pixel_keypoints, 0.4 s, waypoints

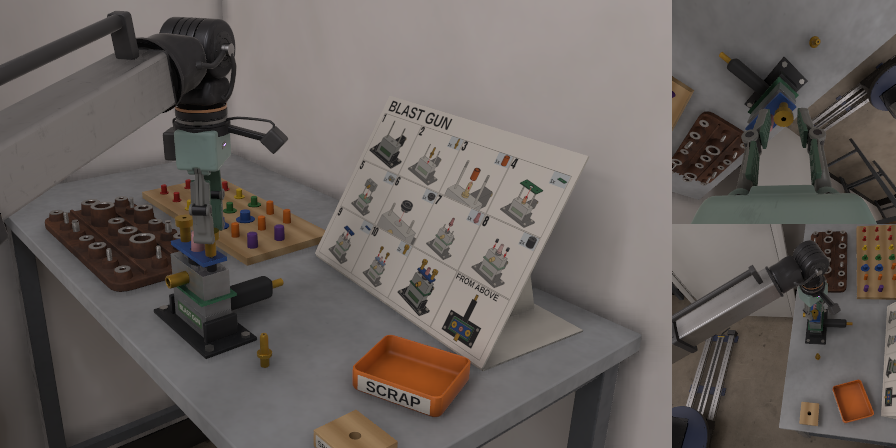R -166 2 942, 0 93 37, -12 37 -92, 35. Camera 522, 1 -93 -37

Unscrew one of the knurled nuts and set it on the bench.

R367368500394498483352505518
